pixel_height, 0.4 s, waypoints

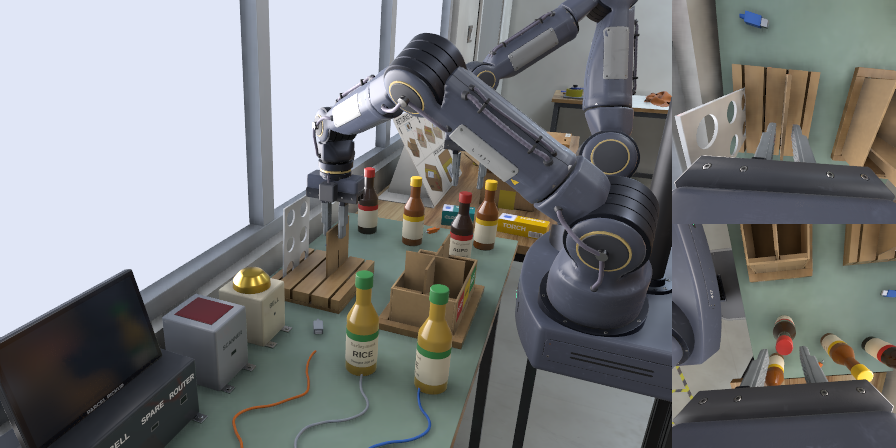R 301 355 1170, 0 100 0, -92 0 40, 44. L 4 432 1057, 0 100 0, 92 0 -40, 22. Base. Camera 555, 1 37 93, 100 -2 0

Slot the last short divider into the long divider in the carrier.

R467181200 L334230122500500500478 B500500500
